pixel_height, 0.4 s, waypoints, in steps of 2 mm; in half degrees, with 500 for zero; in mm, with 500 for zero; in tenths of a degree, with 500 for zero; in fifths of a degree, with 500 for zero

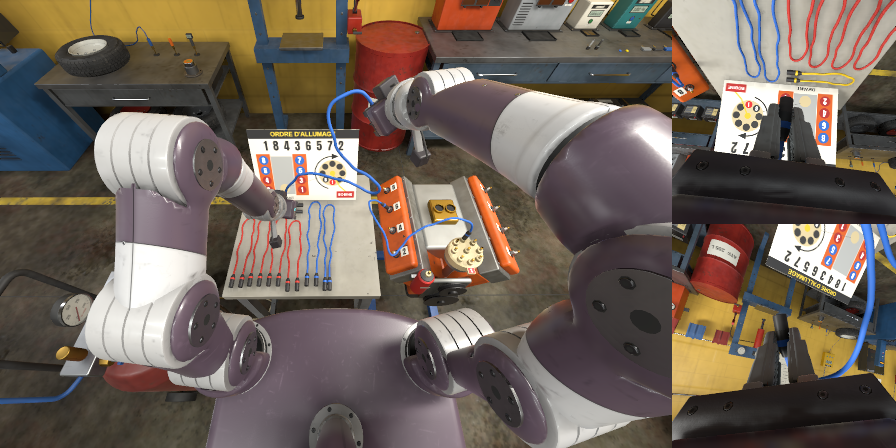R 83 309 473, -20 58 79, -80 37 -47, 15. L -148 613 442, 5 84 53, -99 -2 13, 15. Base. Head 0 57. Camera 1743, 0 84 54, 100 0 0

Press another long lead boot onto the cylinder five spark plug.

R386149669476528518486 L282190603482498500485 B500500500
